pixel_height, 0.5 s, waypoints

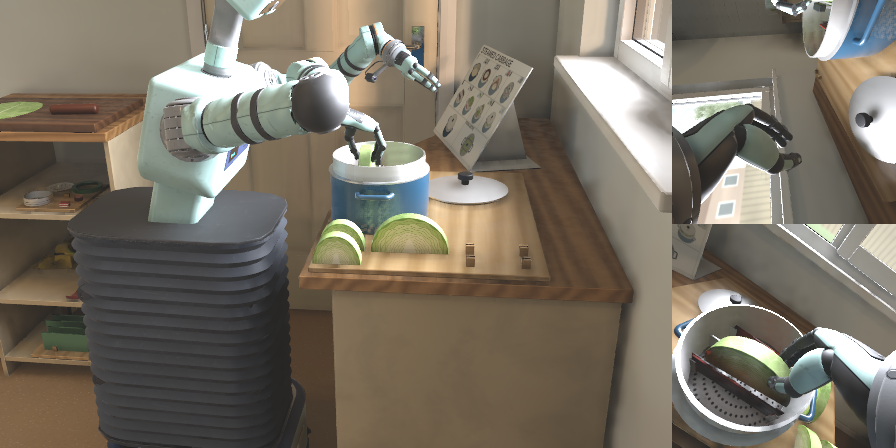R 47 425 1440, 5 97 26, 99 -1 -16, 19, tips 12 24 104, 17 56 105, 3 57 105. L 218 344 1711, 76 64 -11, -7 25 96, 20, tips 13 -23 104, 17 -56 106, 3 -56 106. Base. Camera 589, -1 37 93, 100 3 0

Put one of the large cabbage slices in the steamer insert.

R364169130500500500485t502521492i499485495m500492497 L431086244500500500500t500501500 B500500500
